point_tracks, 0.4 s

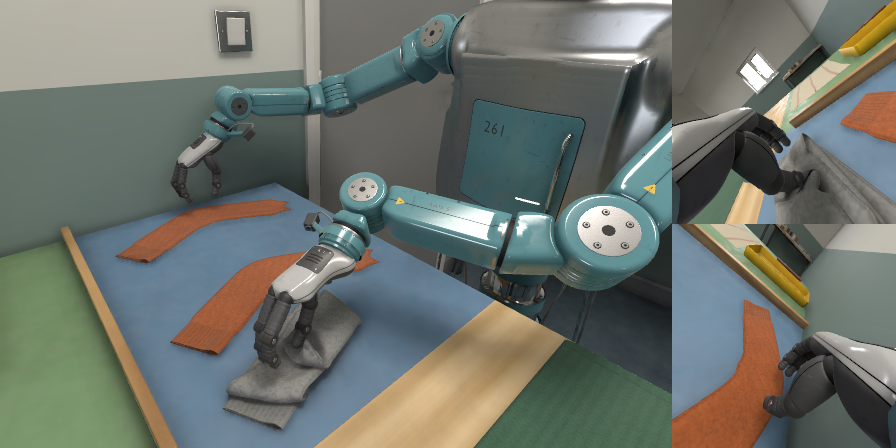R -317 -72 890, -1 88 47, -85 24 -47, 44, tips 15 17 124, 21 76 125, 4 76 125. L -67 157 487, -23 96 16, 51 -3 86, 43, tips 15 -18 124, 22 -76 126, 4 -76 125. Base. Camera 1216, 2 -88 -47
0: (192.1, 142.3, 0.834)
1: (214.0, 189.8, 0.905)
2: (186.4, 195.2, 0.875)
3: (0.015, 0.017, 0.124)
4: (0.021, 0.076, 0.125)
5: (0.004, 0.076, 0.125)
10: (302.6, 256.7, 0.468)
11: (297.5, 337.7, 0.514)
12: (266.8, 352.6, 0.461)
13: (0.015, -0.018, 0.124)
14: (0.022, -0.076, 0.126)
15: (0.004, -0.076, 0.125)
base: (0.000, 0.000, 0.000)

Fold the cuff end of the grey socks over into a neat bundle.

0: (192.1, 142.3, 0.834)
1: (214.0, 189.7, 0.905)
2: (186.4, 195.1, 0.875)
10: (300.8, 232.9, 0.449)
11: (295.7, 319.0, 0.496)
12: (263.2, 332.4, 0.442)
13: (0.015, -0.017, 0.124)
